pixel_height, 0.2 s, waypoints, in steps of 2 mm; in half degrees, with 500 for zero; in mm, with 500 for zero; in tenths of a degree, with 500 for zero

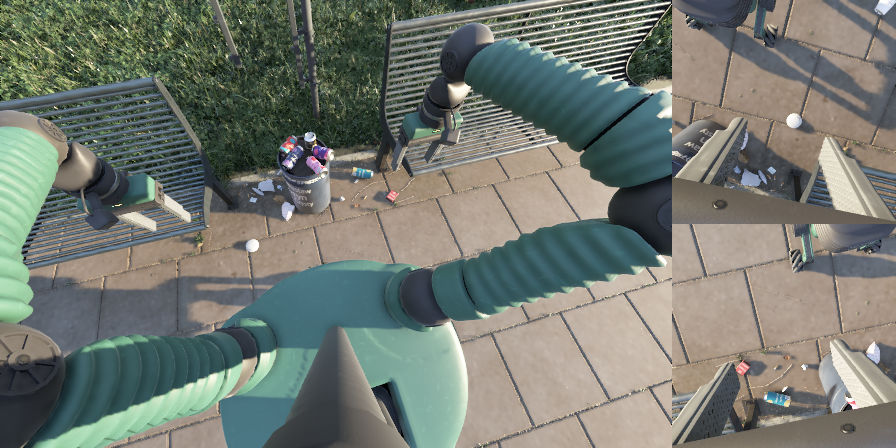R 199 487 365, 0 100 0, -96 0 -27, 84. L -394 486 196, -1 100 0, -96 -1 -28, 67. Base. Camera 1598, 0 93 36, 100 0 0

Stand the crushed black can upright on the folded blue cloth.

R411160555 L167220556500500500500 B564507500
